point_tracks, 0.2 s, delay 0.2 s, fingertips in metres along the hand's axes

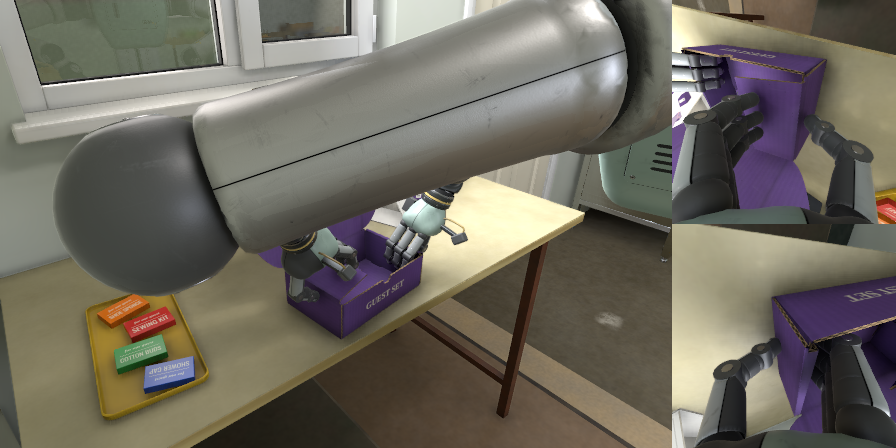R 142 83 941, -38 85 36, -64 5 -77, 5, tips 0 -11 143, 23 12 143, 0 12 144, -23 11 145. L -18 98 777, 25 53 81, -66 71 -26, 48, tips 0 33 145, 23 -36 146, 0 -32 146, -23 -32 146. Base. Camera 544, -2 -89 -46
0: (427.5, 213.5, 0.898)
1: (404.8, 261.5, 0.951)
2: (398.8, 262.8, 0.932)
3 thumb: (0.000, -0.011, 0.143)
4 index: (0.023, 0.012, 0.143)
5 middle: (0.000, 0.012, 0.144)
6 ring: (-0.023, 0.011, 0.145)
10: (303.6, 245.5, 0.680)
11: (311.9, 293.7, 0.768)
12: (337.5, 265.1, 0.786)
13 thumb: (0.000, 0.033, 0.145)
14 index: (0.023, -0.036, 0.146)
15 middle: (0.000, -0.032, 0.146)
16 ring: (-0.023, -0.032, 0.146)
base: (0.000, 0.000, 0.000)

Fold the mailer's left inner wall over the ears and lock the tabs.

0: (427.8, 214.9, 0.900)
1: (404.6, 263.0, 0.951)
2: (399.7, 264.0, 0.935)
3 thumb: (0.000, -0.001, 0.139)
4 index: (0.023, 0.006, 0.140)
5 middle: (0.000, 0.005, 0.142)
6 ring: (-0.023, -0.007, 0.136)
10: (325.3, 252.5, 0.697)
11: (321.0, 303.5, 0.778)
12: (347.0, 278.8, 0.803)
13 thumb: (0.000, 0.034, 0.145)
14 index: (0.023, -0.033, 0.146)
15 middle: (0.000, -0.029, 0.146)
16 ring: (-0.023, -0.029, 0.146)
